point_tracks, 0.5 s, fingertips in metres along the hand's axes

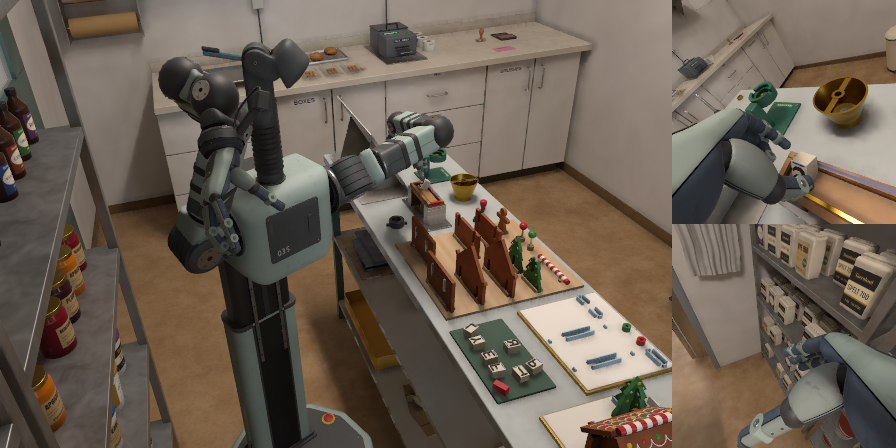R -110 2 816, 65 75 14, -56 59 -58, 81, tips 13 -10 103, 18 89 104, 3 90 105, -11 90 102. L 298 -172 1998, 37 82 45, -31 56 -77, 23, tips 13 -15 105, 13 -64 106, 5 -37 62, -8 -34 56. Base. Camera 1048, -6 -85 -53
0: (196.3, 157.9, 0.799)
1: (277.8, 203.6, 0.845)
2: (231.3, 246.7, 0.786)
3 thumb: (0.013, -0.010, 0.103)
4 index: (0.018, 0.089, 0.104)
5 middle: (0.003, 0.090, 0.105)
6 ring: (-0.011, 0.090, 0.102)
10: (412.1, 140.9, 1.945)
11: (421.8, 175.3, 1.982)
12: (424.3, 169.0, 2.015)
13 thumb: (0.013, -0.015, 0.105)
14 index: (0.013, -0.064, 0.106)
15 middle: (0.005, -0.037, 0.062)
16 ring: (-0.008, -0.034, 0.056)
base: (0.000, 0.000, 0.000)

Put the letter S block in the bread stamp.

0: (196.4, 158.0, 0.799)
1: (278.0, 203.6, 0.845)
2: (231.5, 246.8, 0.786)
10: (403.6, 145.7, 1.947)
11: (421.6, 175.8, 1.985)
12: (420.1, 169.6, 2.020)
15 middle: (0.005, -0.036, 0.063)
